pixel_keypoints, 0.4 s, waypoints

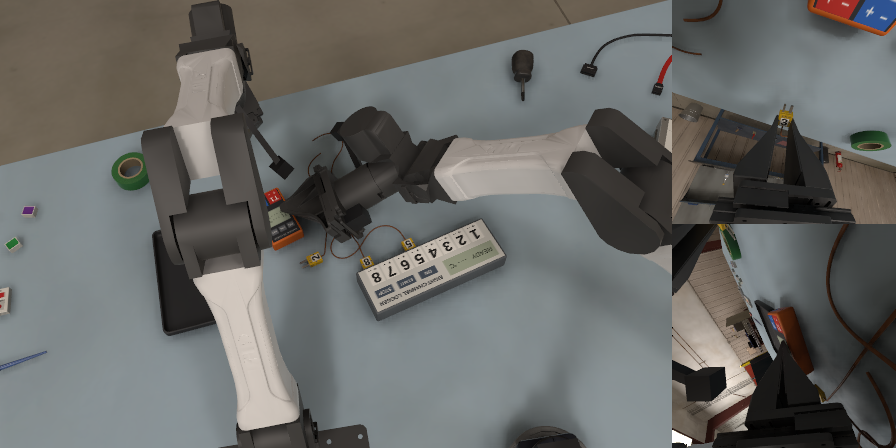R -74 -28 936, -83 47 29, 49 39 78, 0. L -147 -136 986, -12 7 99, -86 49 -14, 15. Camera 1670, -8 -49 -87

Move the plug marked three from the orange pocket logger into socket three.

R517411500446466500454475500 L401336501396364502409353500
